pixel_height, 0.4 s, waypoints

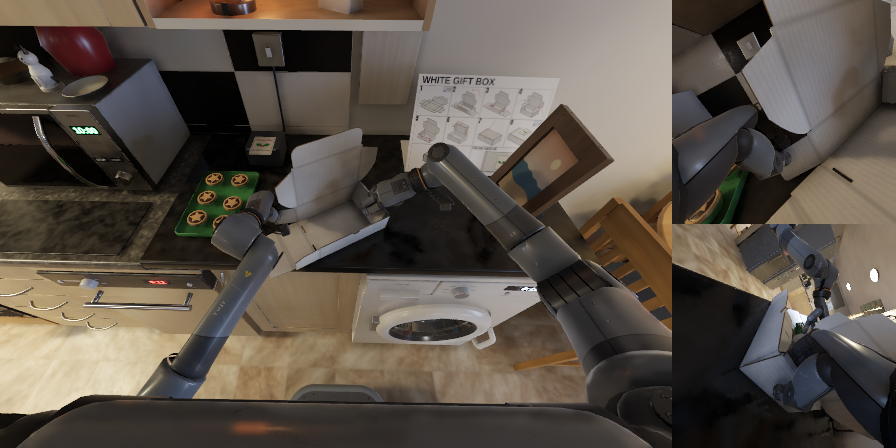R 114 550 483, -35 88 33, -89 -20 -40, 19, tips 16 31 122, 25 67 124, 6 66 124, -14 43 57. L -160 535 452, 19 90 38, 15 36 -92, 0, tips 15 -44 121, 24 -57 126, 6 -56 125, -14 -43 56. Base. Head 1 52. Camera 589, 0 79 61, 100 0 0

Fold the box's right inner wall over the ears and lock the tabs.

R375214039499518501485t507526490i499486496m500484492r500500500 L279210052499505500500t504473485i498521491m500514492r500500500 B500500499 E502498
